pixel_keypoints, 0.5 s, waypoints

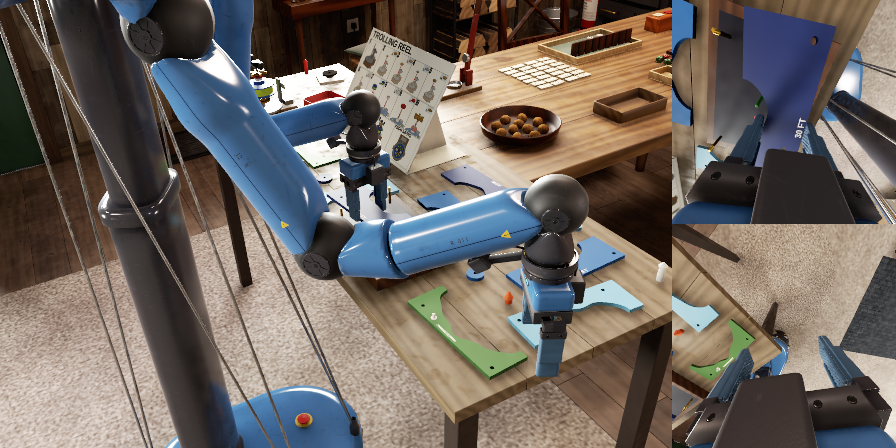R 285 164 905, 8 84 54, -6 55 -83, 94. L 67 -32 1358, 8 84 54, -84 35 -41, 56. Base. Camera 830, -8 -84 -54

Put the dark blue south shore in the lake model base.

R709571500 L522409508512491511539478504 B500500500
